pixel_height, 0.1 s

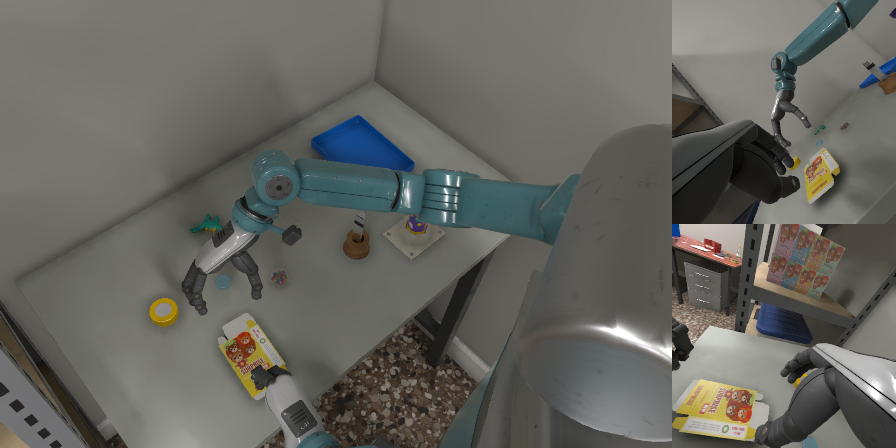R -123 849 493, 12 94 -31, -96 3 -29, 73, tips 15 3 124, 21 90 125, 4 91 125. L -44 863 348, -37 79 50, 47 62 -63, 13, tips 15 -33 124, 21 -61 125, 4 -61 125. Base. Camera 940, 5 79 61, 100 -6 0

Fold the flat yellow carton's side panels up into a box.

R228302088498498499501t500500500i500500500m500500500 L271390073500500501501t500500500i500500500m500500500 B500500500
